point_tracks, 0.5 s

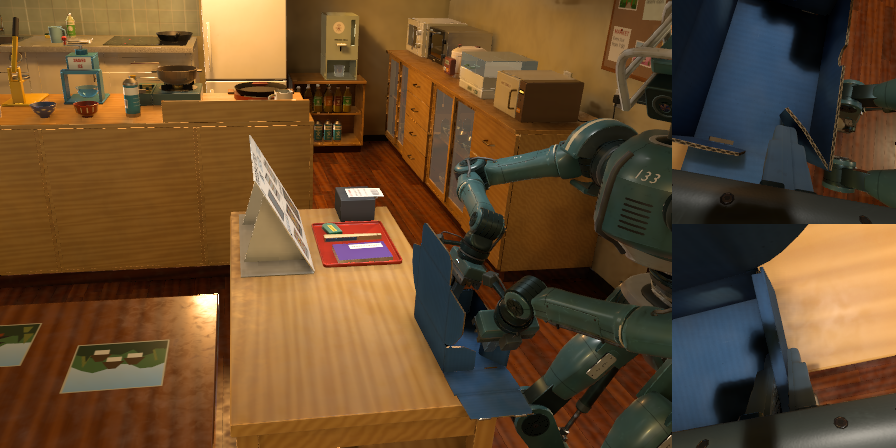R 258 182 1432, -36 87 32, -15 -40 90, 9. L 312 246 1253, -11 56 82, 99 -4 16, 0. Base. Camera 847, 3 -92 -40
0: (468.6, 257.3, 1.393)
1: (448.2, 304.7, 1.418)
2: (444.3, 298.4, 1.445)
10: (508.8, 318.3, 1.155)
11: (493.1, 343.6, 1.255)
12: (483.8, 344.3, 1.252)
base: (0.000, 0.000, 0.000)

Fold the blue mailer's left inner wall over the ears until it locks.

0: (468.9, 257.5, 1.392)
1: (448.2, 304.6, 1.420)
2: (444.6, 298.8, 1.443)
10: (542.4, 351.7, 1.053)
11: (519.2, 366.1, 1.163)
12: (509.2, 366.8, 1.159)
